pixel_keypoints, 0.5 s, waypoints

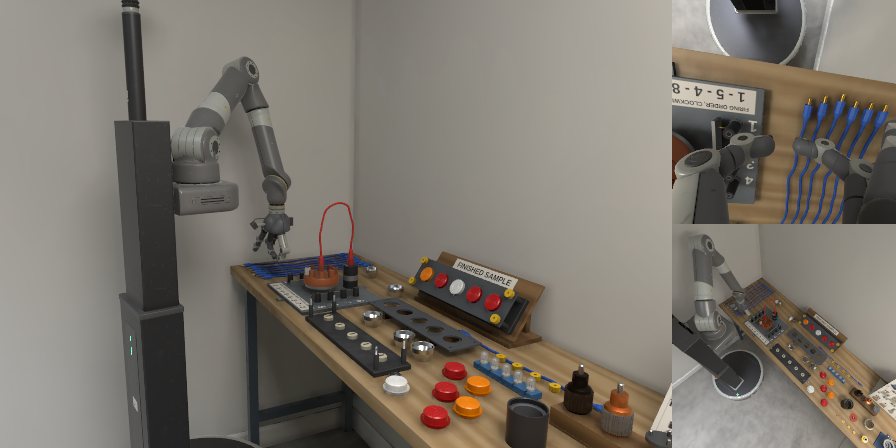R -218 128 1923, -3 97 22, -53 -20 83, 20, tips 0 -23 158, 30 125 157, 0 21 160, -30 124 157. Base. Camera 558, 1 -98 -18

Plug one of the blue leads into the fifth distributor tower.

R433522524434570527432566522t500501500i500500500m500500500r500500500 B500500500
